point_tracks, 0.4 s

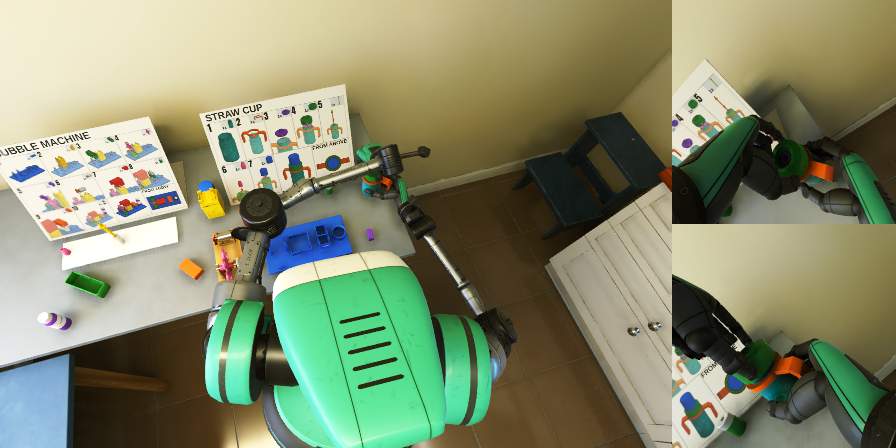R 119 -133 1181, -88 -26 39, 42 -81 40, 51, tips 15 12 124, 21 79 126, 4 79 125, -12 79 122, -28 75 109. L 116 -164 1117, -1 43 90, 27 87 -41, 34, tips 15 -14 124, 16 -81 125, 6 -44 68, -9 -40 60, -21 -40 54. Base. Camera 1849, 0 -44 -90
0: (408.3, 189.9, 1.134)
1: (368.0, 190.2, 1.166)
2: (376.4, 173.0, 1.195)
3: (0.015, 0.012, 0.124)
4: (0.021, 0.079, 0.126)
5: (0.004, 0.079, 0.125)
6: (-0.012, 0.079, 0.122)
7: (-0.028, 0.075, 0.109)
10: (378.1, 143.6, 1.009)
11: (376.2, 175.8, 1.106)
12: (370.6, 161.5, 1.129)
13: (0.015, -0.014, 0.124)
14: (0.016, -0.081, 0.125)
15: (0.006, -0.044, 0.068)
16: (-0.009, -0.040, 0.060)
17: (-0.021, -0.040, 0.054)
base: (0.000, 0.000, 0.000)

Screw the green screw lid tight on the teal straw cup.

0: (408.3, 189.9, 1.134)
1: (368.8, 188.4, 1.169)
2: (375.5, 174.8, 1.192)
3: (0.017, 0.039, 0.119)
4: (0.021, 0.064, 0.123)
5: (0.005, 0.071, 0.123)
6: (-0.012, 0.076, 0.121)
7: (-0.027, 0.075, 0.109)
10: (377.7, 144.3, 1.012)
11: (369.3, 173.2, 1.114)
12: (376.6, 164.5, 1.127)
13: (0.016, -0.031, 0.122)
14: (0.017, -0.062, 0.122)
15: (0.006, -0.044, 0.064)
16: (-0.010, -0.041, 0.057)
17: (-0.021, -0.041, 0.051)
